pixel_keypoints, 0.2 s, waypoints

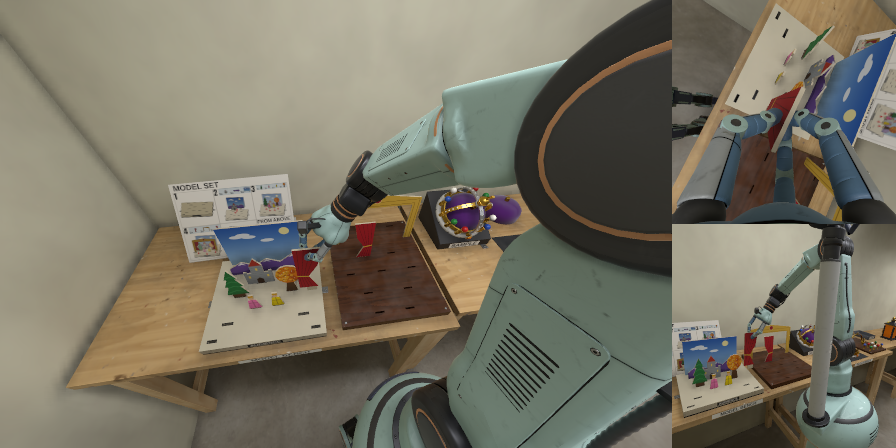R -69 71 562, -54 64 55, -14 -71 69, 0, tips 0 -10 146, 5 5 146, -6 5 145. Base. Camera 700, 0 -71 -70

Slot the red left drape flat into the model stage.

R453514456431570446433548475t500522486i476484479m525484479 B500500500
